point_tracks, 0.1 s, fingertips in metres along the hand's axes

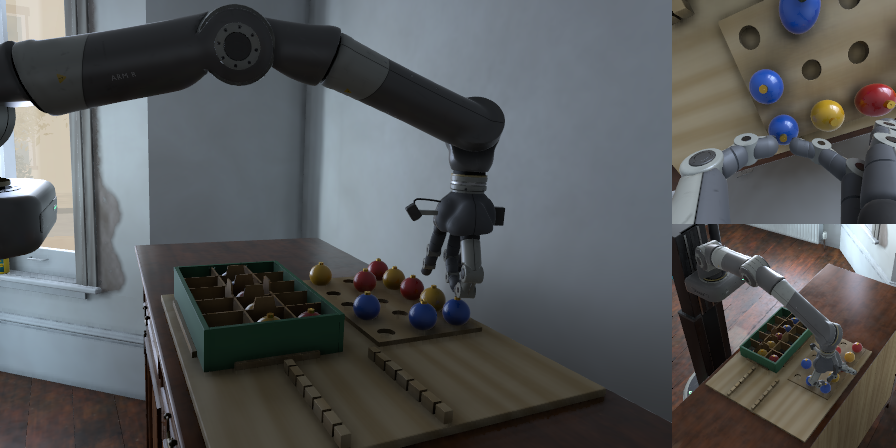R 212 118 856, -5 98 17, -3 -17 99, 13, tips 0 -19 158, 30 119 162, 0 17 160, -30 125 157. Base. Camera 1277, 5 -98 -17
0: (463.5, 222.7, 0.836)
1: (459.6, 293.6, 0.840)
2: (454.4, 287.9, 0.872)
3 thumb: (0.000, -0.019, 0.158)
4 index: (0.030, 0.119, 0.162)
5 middle: (0.000, 0.017, 0.160)
6 ring: (-0.030, 0.125, 0.157)
base: (0.000, 0.000, 0.000)

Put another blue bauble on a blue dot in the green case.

0: (463.0, 227.8, 0.838)
1: (459.3, 298.5, 0.842)
2: (454.1, 292.7, 0.874)
4 index: (0.030, 0.124, 0.157)
5 middle: (0.000, 0.016, 0.160)
